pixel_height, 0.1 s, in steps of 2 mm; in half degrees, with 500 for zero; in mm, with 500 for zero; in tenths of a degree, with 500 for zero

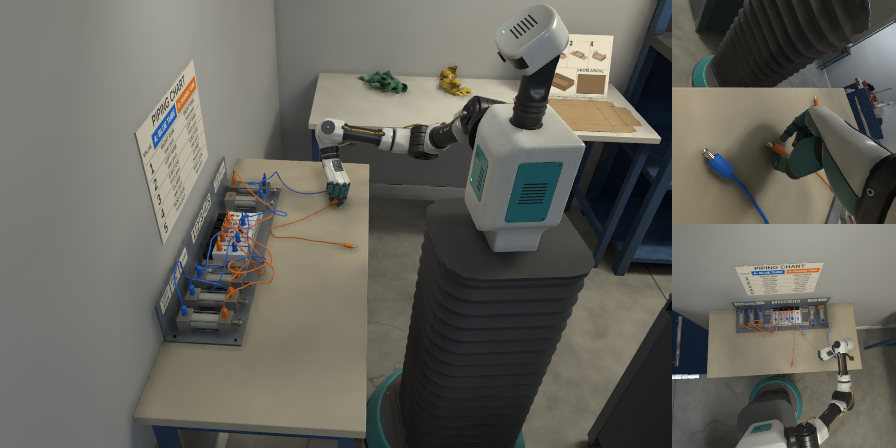R 14 987 1396, -20 97 -13, 55 0 -83, 14, tips 15 27 124, 15 67 125, 6 44 74, -10 40 66, -22 39 59. Base. Camera 1864, 1 61 79, 100 -2 0

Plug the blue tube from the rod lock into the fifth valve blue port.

R335197449500501500499t500500500i500500500m500500500r500500500l500500500 B500500500
